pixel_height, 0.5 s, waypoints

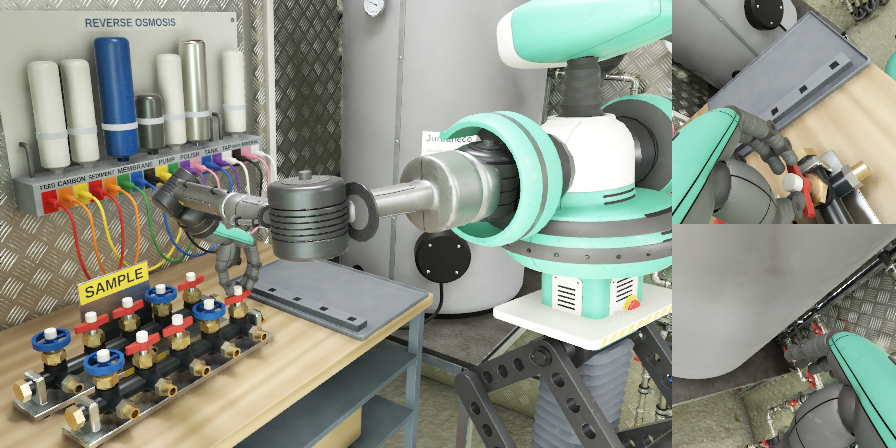R 553 196 1394, 0 100 -1, -13 1 99, 96, tips 15 -12 123, 21 106 124, 4 106 125, -13 107 122, -28 104 102. L -172 471 1032, 1 100 0, -63 1 -78, 23, tips 15 -28 124, 24 -66 125, 7 -66 125, -10 -40 66, -22 -39 60. Base. Camera 597, 0 32 95, 100 -1 0

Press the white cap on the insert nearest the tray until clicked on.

R584106400 L237285125500500500488t500496500i500507500m500509500r500500500l500500500 B500500500
